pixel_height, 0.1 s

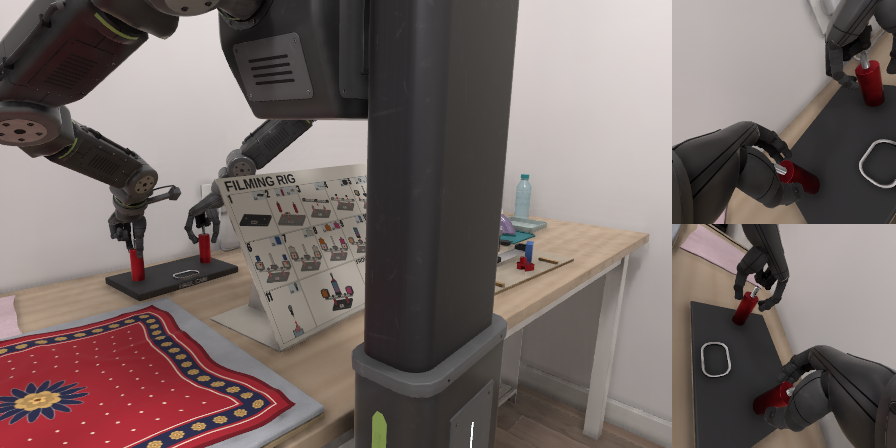R -320 276 1059, 2 100 -1, -100 2 5, 31, tips 13 17 105, 20 61 105, 5 62 105, -9 34 54, -19 34 48. L -433 271 937, 1 100 0, 60 -1 -80, 31, tips 13 -17 105, 20 -61 105, 5 -61 105, -8 -34 55, -18 -34 49. Base. Camera 356, 0 22 98, 100 -1 0

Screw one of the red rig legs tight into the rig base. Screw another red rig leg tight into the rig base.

R203236083501474502501t500500500i500500500m500500500r500500501l501500501 L136250084500473501499t499499500i500500500m500500500r500500501l500500500 B500500500
